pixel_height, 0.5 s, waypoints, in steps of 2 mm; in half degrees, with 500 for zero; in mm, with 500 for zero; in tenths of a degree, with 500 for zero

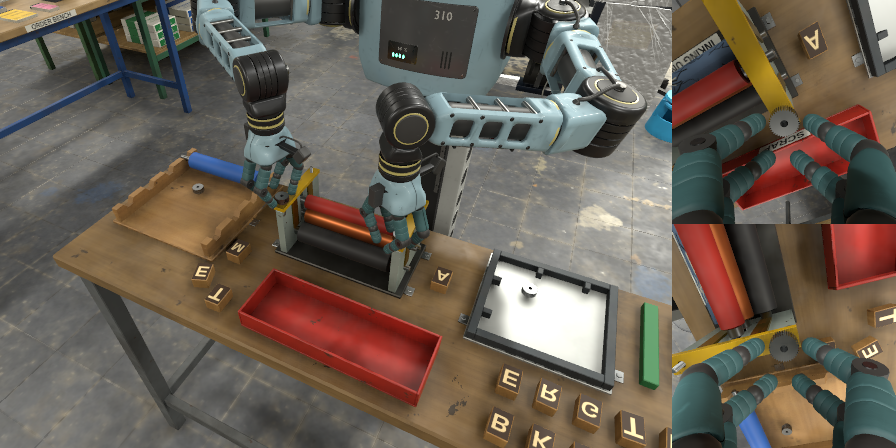R -117 507 647, 0 100 0, -65 0 -76, 32, tips 19 -25 131, 19 24 131, -19 15 129, -19 -14 129. L 86 507 521, 0 100 0, 58 0 -82, 32, tips 19 24 131, 19 -24 131, -19 -15 129, -19 14 128. Base. Camera 1469, -1 67 74, 100 1 0

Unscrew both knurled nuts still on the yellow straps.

R286188481500648500501t500500500i500501500m500508502r500491502 L390228481500646500501t500500500i500499500m500492502r500510502 B500500500
